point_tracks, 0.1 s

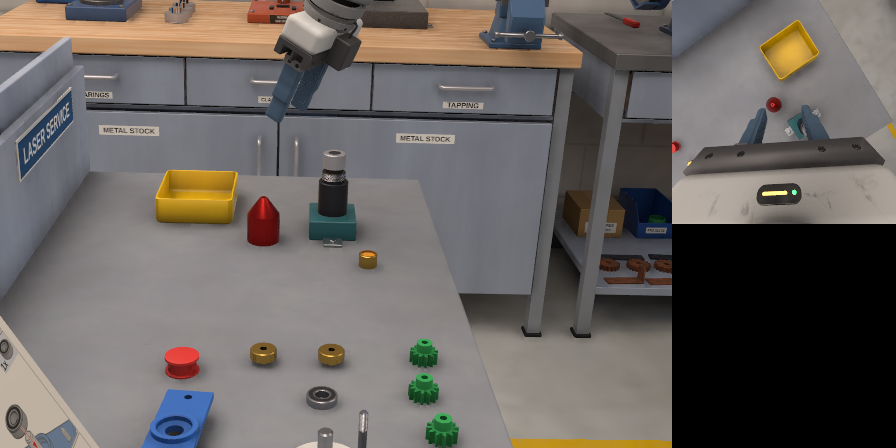R -56 -145 1126, -39 76 51, 46 -32 83, 50. Camera 453, 4 -93 -37
0: (327.2, 16.7, 1.065)
1: (273.9, 110.0, 1.097)
2: (302.7, 97.5, 1.156)

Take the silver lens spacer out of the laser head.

0: (373.1, 18.5, 1.071)
1: (306.9, 101.9, 1.108)
2: (334.3, 89.9, 1.165)
